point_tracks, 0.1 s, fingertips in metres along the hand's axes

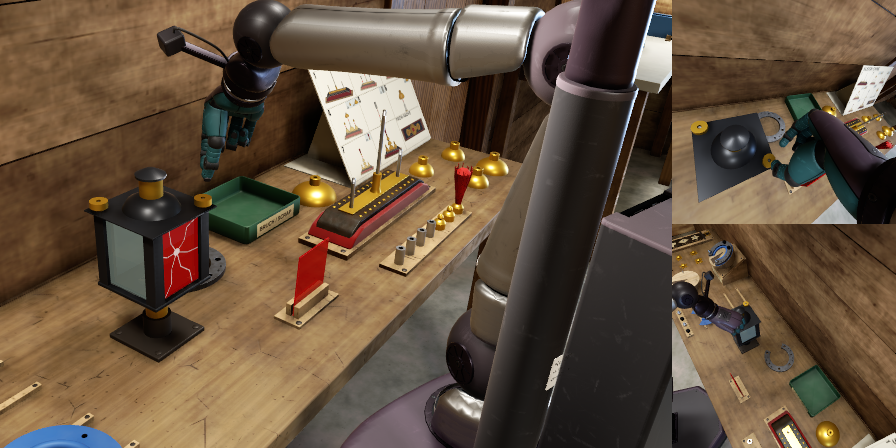R -178 -80 974, -28 90 34, -24 -41 88, 14, tips 16 25 123, 16 63 124, 6 44 73, -10 40 65, -21 39 59. Camera 665, 8 -88 -46
0: (225.9, 80.9, 0.933)
1: (207.1, 169.0, 0.959)
2: (205.3, 160.9, 0.988)
3 thumb: (0.016, 0.025, 0.123)
4 index: (0.016, 0.063, 0.124)
5 middle: (0.006, 0.044, 0.073)
6 ring: (-0.010, 0.040, 0.065)
7 little: (-0.021, 0.039, 0.059)

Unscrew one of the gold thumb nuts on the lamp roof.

0: (205.3, 84.8, 0.914)
1: (201.1, 176.0, 0.949)
2: (202.3, 164.8, 0.984)
3 thumb: (0.016, 0.021, 0.124)
4 index: (0.015, 0.073, 0.125)
5 middle: (0.006, 0.044, 0.074)
